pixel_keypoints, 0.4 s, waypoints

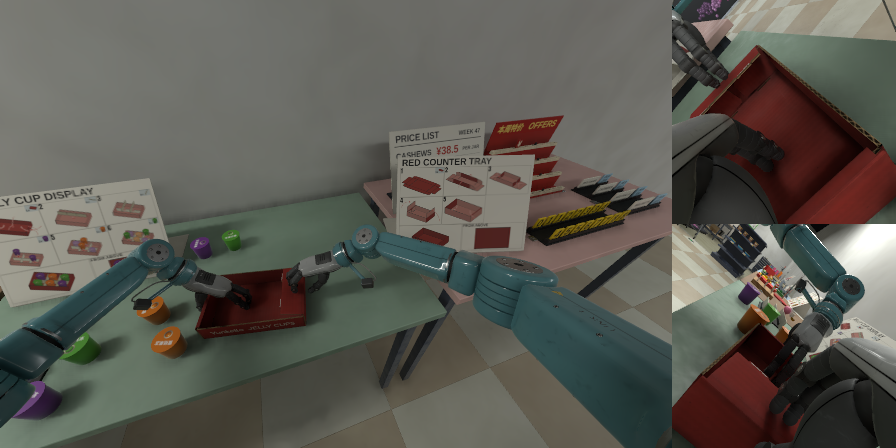R -87 174 605, -38 74 56, -92 -22 -33, 27, tips 15 26 124, 21 68 125, 4 68 125. L -306 226 616, -4 76 64, -99 5 -11, 96, tips 15 12 123, 22 -106 124, 4 -106 125. Base. Camera 1386, 0 -77 -64

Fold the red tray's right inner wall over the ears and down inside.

R484555521479599520460596517t500500501i500500500m500502501 L376587514365628506410624511t500500500i499500500m501506503 B500500500
